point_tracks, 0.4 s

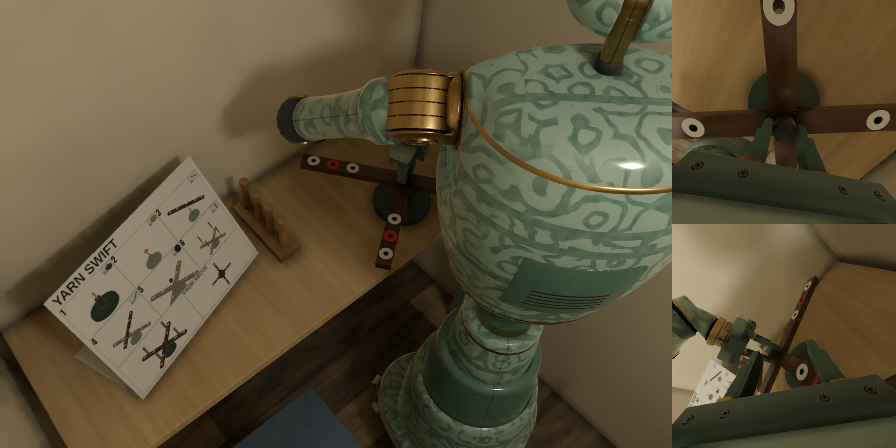R 341 -133 1470, -75 -36 55, 57 5 82, 62. L 169 -123 1525, 0 60 80, 50 -69 52, 31. Base. Camera 1261, 0 -60 -80
0: (529.0, 182.3, 1.404)
1: (474.5, 163.5, 1.437)
2: (488.0, 167.7, 1.503)
10: (409.3, 136.6, 1.429)
11: (409.5, 165.1, 1.538)
12: (400.1, 178.9, 1.511)
base: (0.000, 0.000, 0.000)

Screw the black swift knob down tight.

0: (528.9, 182.3, 1.404)
1: (474.4, 163.5, 1.437)
2: (487.9, 167.7, 1.503)
10: (409.1, 136.2, 1.429)
11: (408.7, 170.7, 1.526)
12: (400.6, 171.7, 1.524)
